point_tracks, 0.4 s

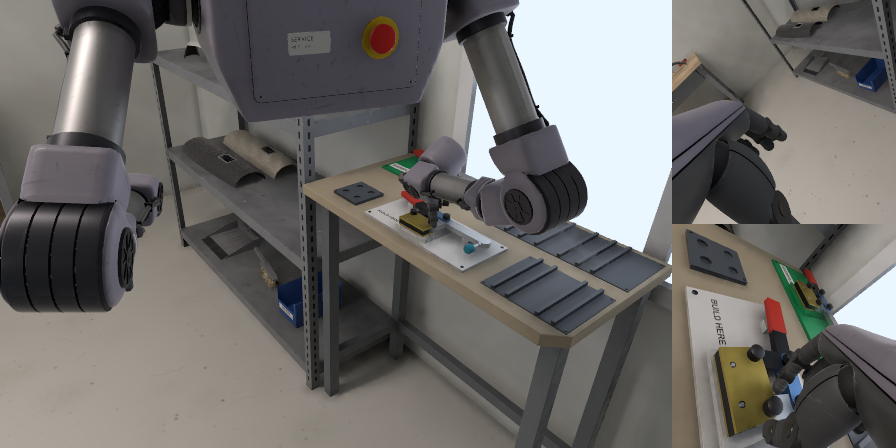R 231 -16 1215, 8 86 50, 15 -51 85, 14, tips 15 26 124, 22 67 126, 5 43 70, -11 40 61, -27 39 55. L -371 74 914, 0 87 49, 36 46 -82, 96, tips 15 12 123, 26 -105 124, 5 -106 125, -16 -106 122, -40 -102 103. Base. Camera 628, 0 -87 -49
0: (433.9, 170.0, 1.154)
1: (432.9, 220.1, 1.200)
2: (432.7, 212.8, 1.229)
3: (0.015, 0.026, 0.124)
4: (0.022, 0.067, 0.126)
5: (0.005, 0.043, 0.070)
6: (-0.011, 0.040, 0.061)
7: (-0.027, 0.039, 0.055)
10: (111.6, 204.7, 0.855)
11: (126.9, 282.9, 0.867)
12: (125.1, 248.7, 0.961)
13: (0.015, 0.012, 0.123)
14: (0.026, -0.105, 0.124)
15: (0.005, -0.106, 0.125)
16: (-0.016, -0.106, 0.122)
17: (-0.040, -0.102, 0.103)
base: (0.000, 0.000, 0.000)

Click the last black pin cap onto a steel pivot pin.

0: (434.8, 159.5, 1.142)
1: (433.8, 210.5, 1.188)
2: (433.6, 203.4, 1.217)
3: (0.015, 0.025, 0.124)
5: (0.005, 0.043, 0.073)
6: (-0.011, 0.040, 0.065)
7: (-0.027, 0.037, 0.059)
10: (111.5, 204.8, 0.855)
11: (126.9, 283.0, 0.867)
12: (125.1, 248.8, 0.961)
